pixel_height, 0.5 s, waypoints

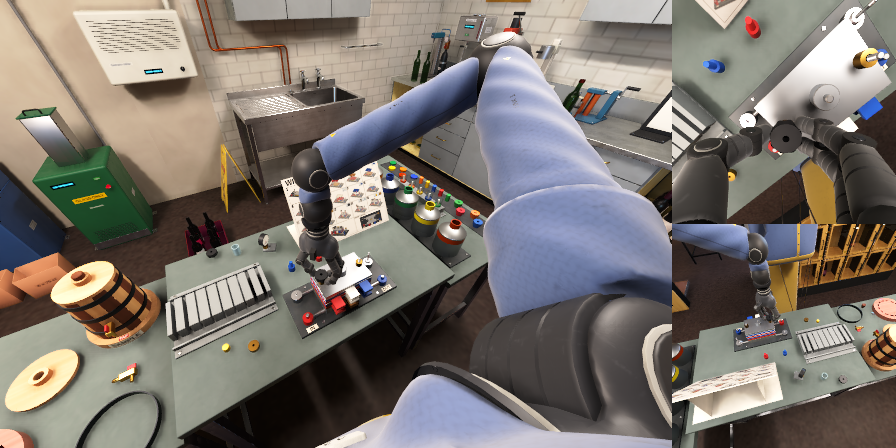R -48 623 458, 0 100 0, 96 0 -29, 29, tips 0 -26 176, 15 23 177, -15 28 178. Base. Camera 776, 0 67 74, 100 0 0

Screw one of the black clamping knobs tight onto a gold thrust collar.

R320273153500609500485t500511496i500495498m500490497 B500500500
